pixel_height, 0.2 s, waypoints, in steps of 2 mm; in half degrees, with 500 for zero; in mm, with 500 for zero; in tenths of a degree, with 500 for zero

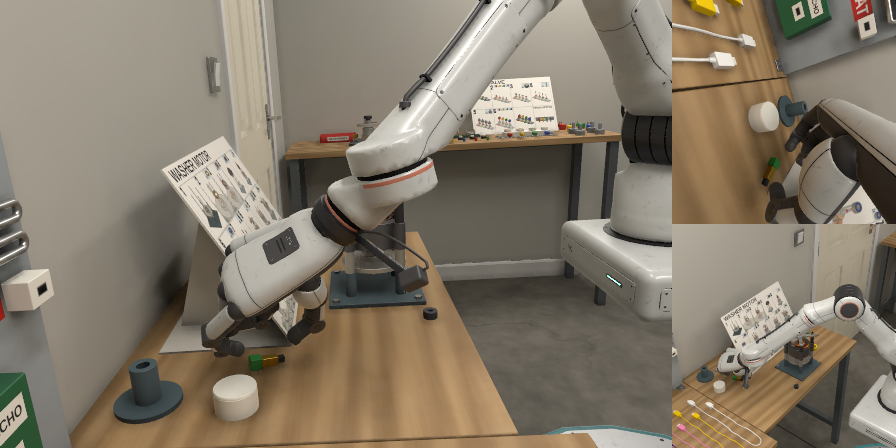R -110 327 616, -19 87 47, -93 0 -37, 34, tips 22 28 162, 22 105 163, 9 62 105, -14 57 94, -30 55 85. Base. Camera 1165, -2 27 96, 100 6 0

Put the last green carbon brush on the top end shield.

R266346416500500501499t500500500i500499500m500500500r500500500l500500500 B500500500
